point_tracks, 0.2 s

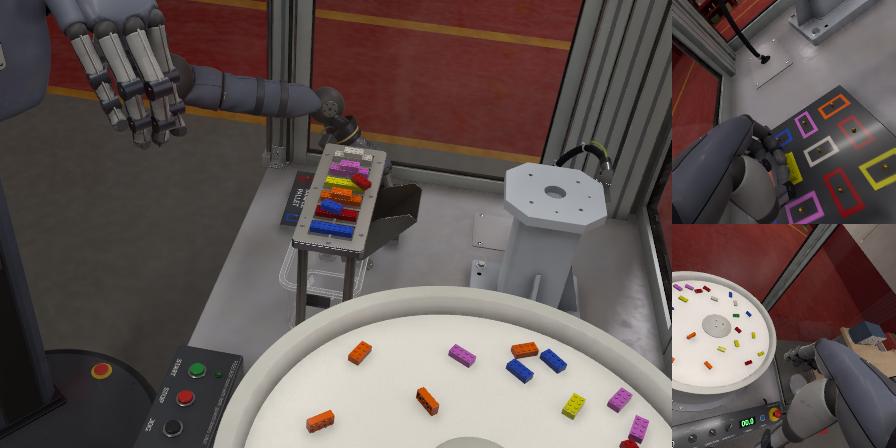R -173 -108 665, -6 78 62, 68 49 -55, 96, tips 15 -12 123, 21 106 124, 4 106 125, -13 107 122, -28 104 102. L 69 -54 1651, -6 82 57, -99 -13 7, 0, tips 18 -39 104, 19 -54 106, 6 -44 66, -10 -40 60, -21 -40 54. Base. Camera 1721, 6 -78 -62
0: (114.0, -45.8, 0.590)
1: (95.9, 68.9, 0.697)
2: (169.4, 123.7, 0.633)
3: (0.015, -0.012, 0.123)
4: (0.021, 0.106, 0.124)
5: (0.004, 0.106, 0.125)
6: (-0.013, 0.107, 0.122)
7: (-0.028, 0.104, 0.102)
10: (373.2, 147.4, 1.582)
11: (363.2, 196.6, 1.652)
12: (372.7, 197.8, 1.651)
13: (0.018, -0.039, 0.104)
14: (0.019, -0.054, 0.106)
15: (0.006, -0.044, 0.066)
16: (-0.010, -0.040, 0.060)
17: (-0.021, -0.040, 0.054)
base: (0.000, 0.000, 0.000)

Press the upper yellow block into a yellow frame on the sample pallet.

0: (115.5, -46.1, 0.591)
1: (97.1, 68.6, 0.697)
2: (170.6, 123.4, 0.633)
10: (373.8, 141.0, 1.574)
11: (358.1, 190.1, 1.644)
12: (378.8, 192.8, 1.641)
13: (0.016, -0.019, 0.106)
14: (0.016, -0.075, 0.107)
15: (0.006, -0.044, 0.070)
16: (-0.010, -0.040, 0.063)
17: (-0.021, -0.040, 0.057)
base: (0.000, 0.000, -0.001)
